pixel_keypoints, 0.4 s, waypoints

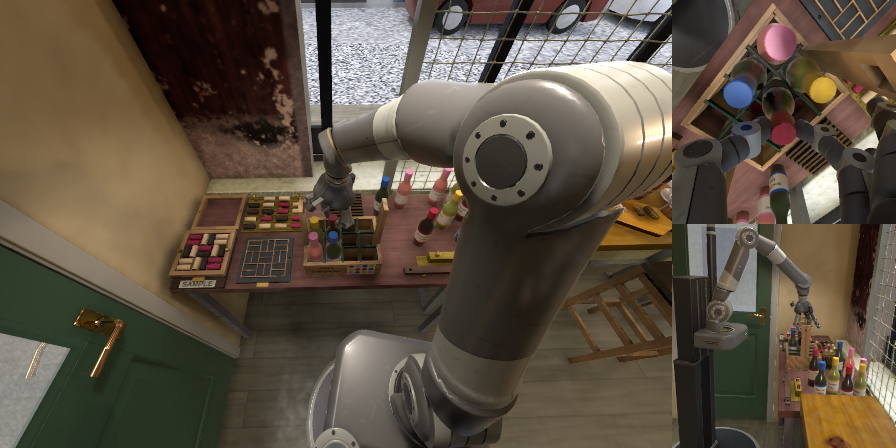R -10 -19 760, -7 53 84, -67 -65 36, 20, tips 0 -24 175, 30 95 177, 0 19 177, -30 106 172. Base. Camera 1664, 0 -60 -80

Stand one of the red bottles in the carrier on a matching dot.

R499455510499496511493487506t500499500i500500500m500501500r500502499 B500500501
